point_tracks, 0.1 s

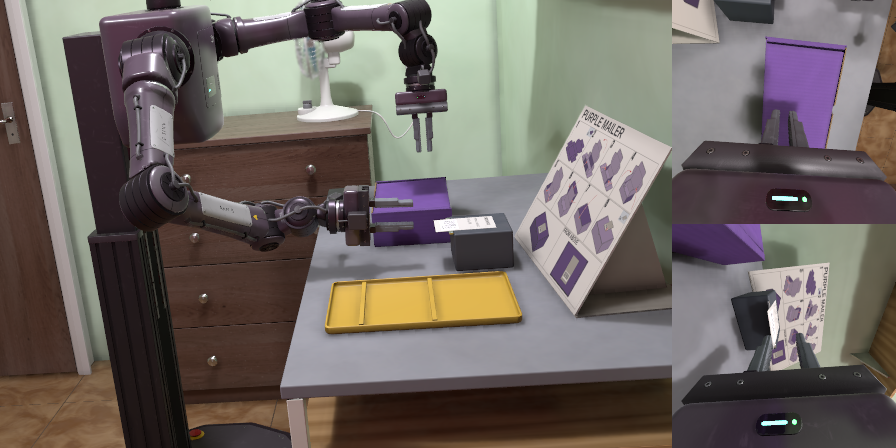R 138 -18 1639, 100 -2 -7, -4 -96 -29, 34. L 193 -169 1849, 7 99 8, -99 6 10, 12. Base. Camera 567, -9 -95 -29
0: (344.5, 214.9, 1.648)
1: (406.5, 226.7, 1.647)
2: (405.9, 200.2, 1.631)
10: (419.6, 90.5, 1.839)
11: (415.8, 146.2, 1.850)
12: (430.5, 145.1, 1.847)
base: (0.000, 0.000, 0.000)

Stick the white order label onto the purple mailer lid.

0: (345.1, 221.3, 1.651)
1: (406.9, 233.1, 1.650)
2: (406.4, 206.7, 1.635)
10: (419.7, 90.5, 1.839)
11: (415.9, 146.2, 1.850)
12: (430.6, 145.1, 1.847)
